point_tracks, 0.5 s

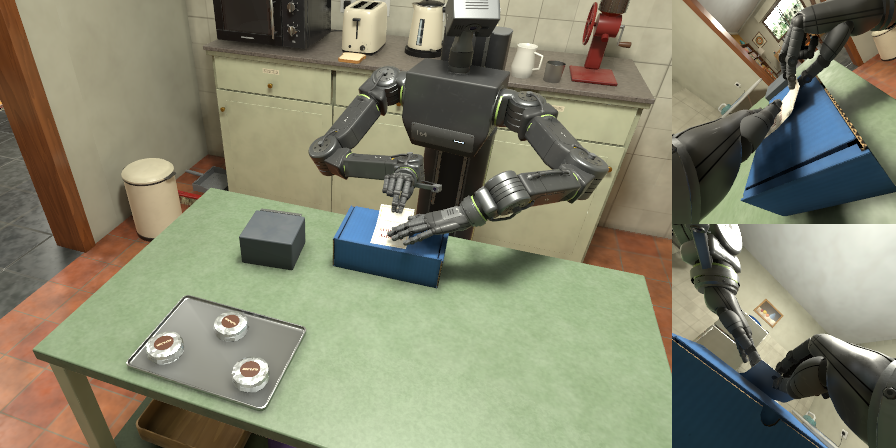R 138 -33 1087, -30 86 -42, -14 -48 -87, 0, tips 13 36 104, 20 44 105, 5 44 105, -9 36 47, -18 35 43. L 197 48 1049, -26 79 56, 96 23 12, 23, tips 46 -87 62, 22 -118 85, 3 -129 86, -15 -122 82, -33 -102 74. Base. Camera 697, 2 -82 -57
0: (409.4, 165.2, 1.137)
1: (396.7, 210.6, 1.096)
2: (396.5, 206.1, 1.078)
3: (0.013, 0.036, 0.104)
4: (0.020, 0.044, 0.105)
5: (0.005, 0.044, 0.105)
6: (-0.009, 0.036, 0.047)
7: (-0.018, 0.035, 0.043)
10: (447.5, 200.1, 0.983)
11: (435.3, 247.6, 1.052)
12: (416.4, 243.0, 1.047)
13: (0.046, -0.087, 0.062)
14: (0.022, -0.118, 0.085)
15: (0.003, -0.129, 0.086)
16: (-0.015, -0.122, 0.082)
17: (-0.033, -0.102, 0.074)
base: (0.000, 0.000, 0.000)

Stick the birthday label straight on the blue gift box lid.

0: (410.0, 165.3, 1.137)
1: (397.1, 210.5, 1.095)
2: (396.8, 206.0, 1.078)
3: (0.015, 0.052, 0.097)
4: (0.018, 0.035, 0.100)
5: (0.004, 0.035, 0.100)
10: (443.3, 210.1, 0.996)
11: (432.4, 256.4, 1.065)
12: (413.5, 252.2, 1.060)
14: (0.022, -0.120, 0.081)
17: (-0.033, -0.101, 0.074)
base: (0.000, 0.000, -0.001)
